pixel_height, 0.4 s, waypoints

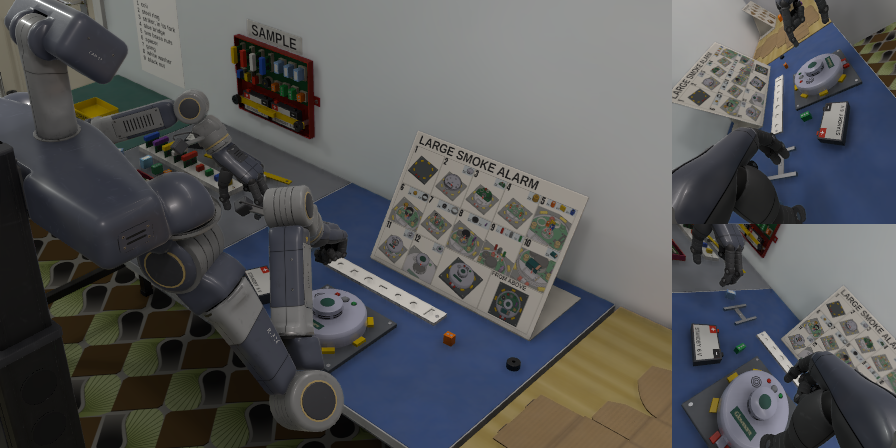R -44 920 1313, 1 100 3, 41 -3 91, 48, tips 15 3 125, 15 90 125, 6 44 74, -10 40 66, -21 39 59. L -202 957 1599, 0 100 0, -92 0 39, 60, tips 15 -9 124, 24 -84 126, 6 -85 126, -10 -40 66, -21 -39 59. Base. Camera 1070, 0 53 85, 100 1 0

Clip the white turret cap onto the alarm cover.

R309270159500500500499t500501500i500500500m500500500r500500500l500500500 L242207112500500500499t500499500i500500500m500500500l500500500 B500500500
